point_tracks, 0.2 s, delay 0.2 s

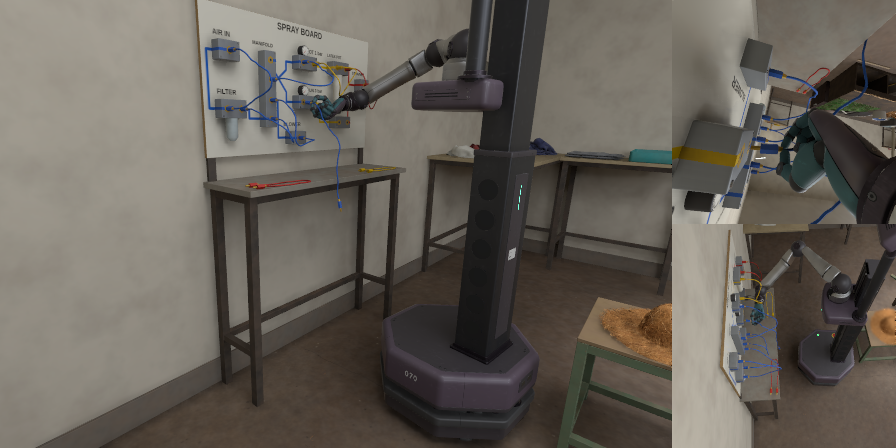R -95 -461 1517, -81 -29 -51, -16 95 -28, 0, tips 15 37 106, 19 53 108, 7 44 68, -10 42 60, -22 40 55. Base. Camera 996, 2 -97 -25
0: (335.4, 115.0, 1.579)
1: (310.4, 99.1, 1.520)
2: (309.4, 103.6, 1.514)
3: (0.015, 0.037, 0.106)
4: (0.019, 0.053, 0.108)
5: (0.007, 0.044, 0.068)
6: (-0.010, 0.042, 0.060)
7: (-0.022, 0.040, 0.055)
base: (0.000, 0.000, 0.000)

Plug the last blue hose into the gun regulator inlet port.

0: (333.6, 114.3, 1.585)
1: (308.7, 98.4, 1.526)
2: (307.7, 102.9, 1.520)
3: (0.018, 0.042, 0.104)
4: (0.020, 0.048, 0.105)
5: (0.007, 0.045, 0.066)
6: (-0.010, 0.042, 0.059)
7: (-0.021, 0.040, 0.054)
